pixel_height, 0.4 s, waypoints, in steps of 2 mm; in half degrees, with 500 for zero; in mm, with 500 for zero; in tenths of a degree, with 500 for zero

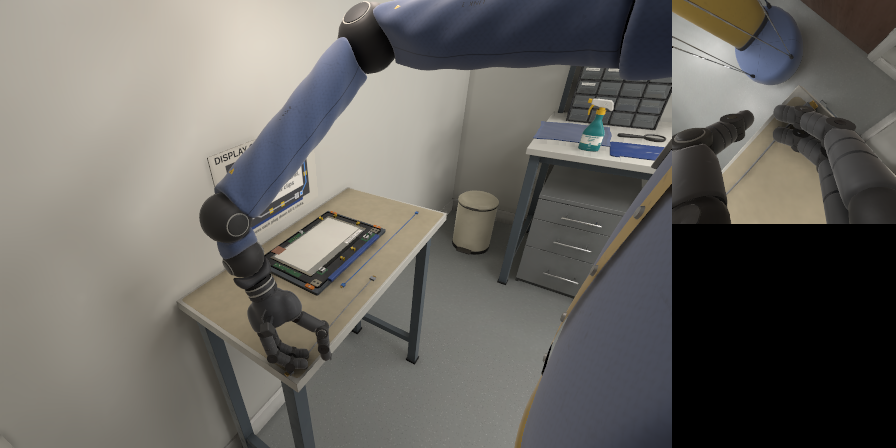R -104 637 484, 35 92 -19, -94 35 -6, 26, tips 0 -52 177, 15 -3 168, -15 -3 167. Base. Camera 1468, -3 52 85, 100 5 0

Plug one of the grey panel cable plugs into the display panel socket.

R301361414499500500504t500499500i500499500m500508507 B500500500
